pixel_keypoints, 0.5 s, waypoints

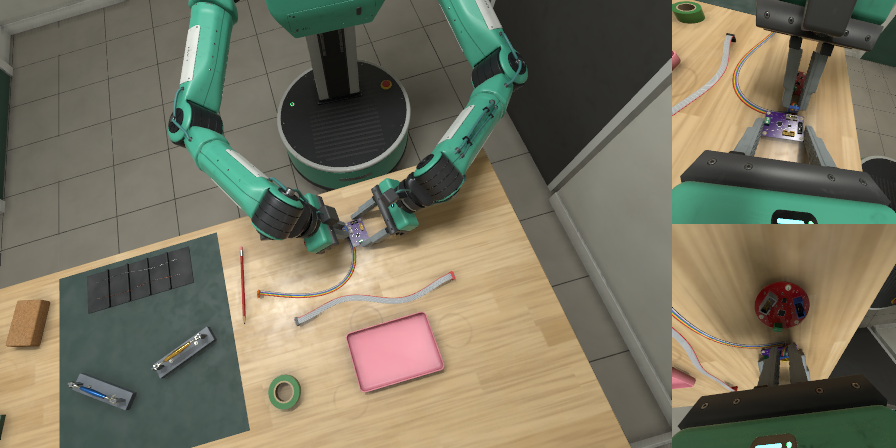R 11 14 825, 54 15 83, -33 -87 37, 14. L 59 11 837, -66 48 58, -33 -87 36, 59. Camera 1607, -10 -34 -93

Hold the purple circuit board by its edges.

R475492500509512503506500497 L566464500520486498531526502
